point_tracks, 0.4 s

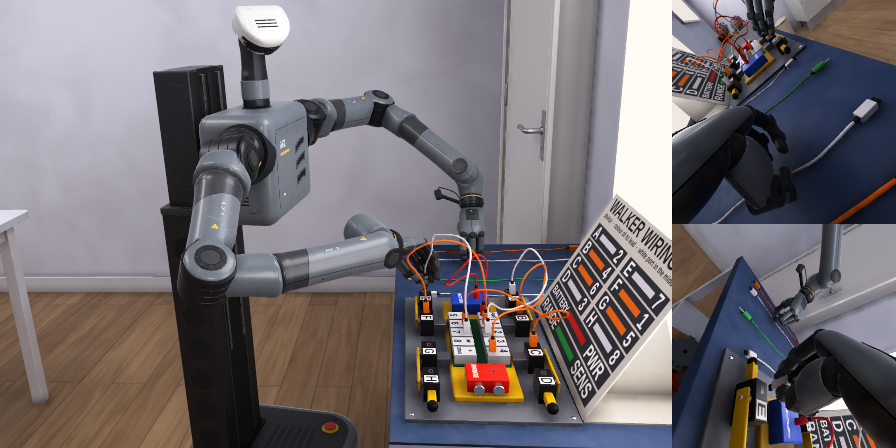R 195 124 1389, 54 79 27, 41 -53 74, 0, tips 15 43 121, 25 62 125, 6 53 124, -13 52 121. L 351 92 1693, 5 95 30, 11 -30 95, 7, tips 17 -30 108, 25 -62 108, 6 -44 75, -13 -40 66. Base. Camera 623, -5 -95 -30
0: (395.2, 236.4, 1.356)
1: (421.9, 282.1, 1.381)
2: (424.7, 276.6, 1.396)
3: (0.015, 0.043, 0.121)
4: (0.025, 0.062, 0.125)
5: (0.006, 0.053, 0.124)
6: (-0.013, 0.052, 0.121)
10: (466.1, 214.6, 1.657)
11: (465.1, 255.6, 1.706)
12: (466.0, 259.1, 1.680)
13: (0.017, -0.030, 0.108)
14: (0.025, -0.062, 0.108)
15: (0.006, -0.044, 0.075)
16: (-0.013, -0.040, 0.066)
base: (0.000, 0.000, 0.000)

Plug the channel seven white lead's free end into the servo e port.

0: (395.9, 237.7, 1.352)
1: (421.8, 283.2, 1.382)
2: (424.5, 277.5, 1.396)
3: (0.021, 0.067, 0.109)
4: (0.023, 0.041, 0.117)
5: (0.006, 0.047, 0.120)
10: (465.8, 214.8, 1.658)
11: (465.1, 255.7, 1.707)
12: (465.8, 259.3, 1.681)
14: (0.025, -0.063, 0.109)
16: (-0.013, -0.041, 0.066)
